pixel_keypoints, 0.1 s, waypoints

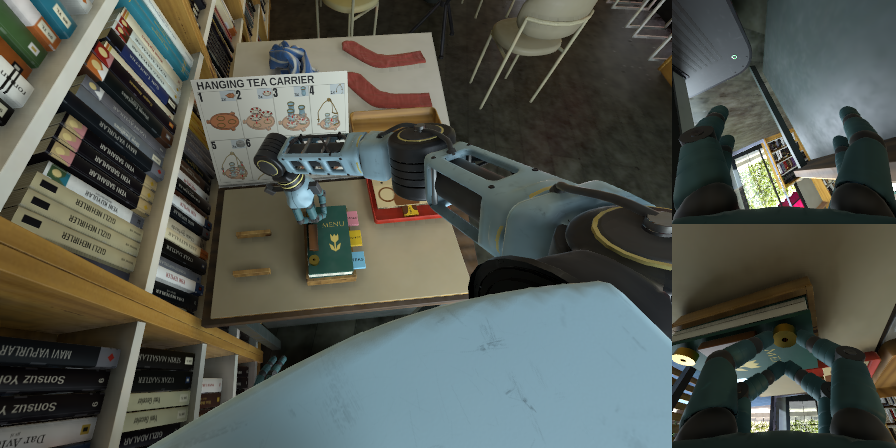R -50 -27 764, 34 51 79, 19 -86 48, 18, tips 18 -16 130, 19 18 131, -19 5 127, -19 -4 126. L -137 427 770, 52 -14 84, -30 -95 2, 112, tips 19 66 131, 19 -66 131, -19 -66 131, -19 66 131. Base. Head -27 60. Camera 1530, 0 -50 -87

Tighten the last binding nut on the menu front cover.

R461439504478490502482480492t501526487i500459473m500473481r500526481 L413784499441701499455772500 B501500500 E500499
